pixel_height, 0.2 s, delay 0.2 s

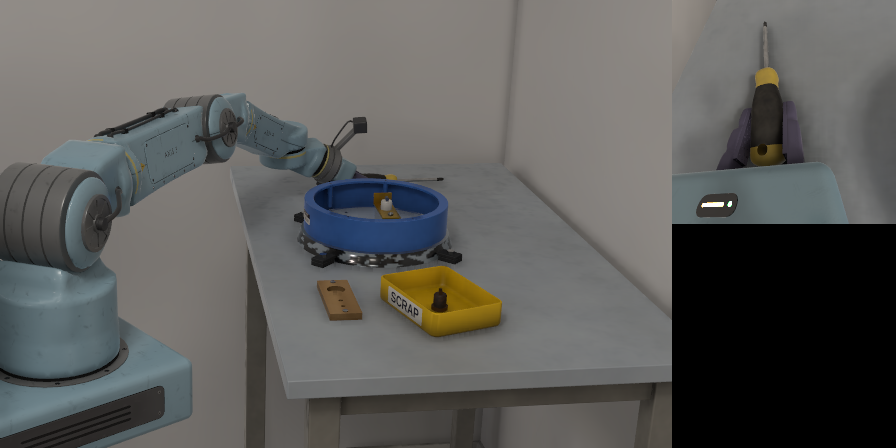R 84 591 1957, 82 45 35, 39 -1 -92, 32. Camera 609, 1 32 95, 100 -3 0

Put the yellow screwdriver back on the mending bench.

R370185014500500499469
